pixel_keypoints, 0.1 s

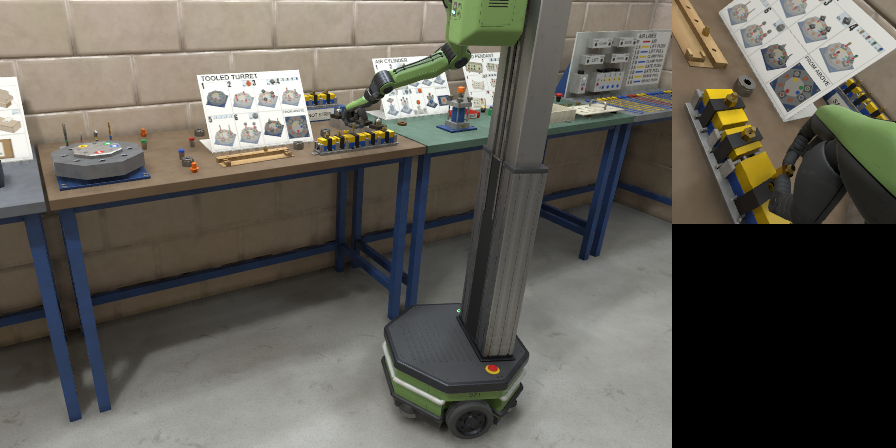R 68 -370 2124, -4 87 49, -88 -26 39, 3, tips 18 34 106, 18 58 108, 7 45 63, -10 43 56. Base. Camera 1472, 3 -91 -41

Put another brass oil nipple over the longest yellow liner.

R518312500518358501516357499t502518489i504483489m500500500r500500500 B500500500
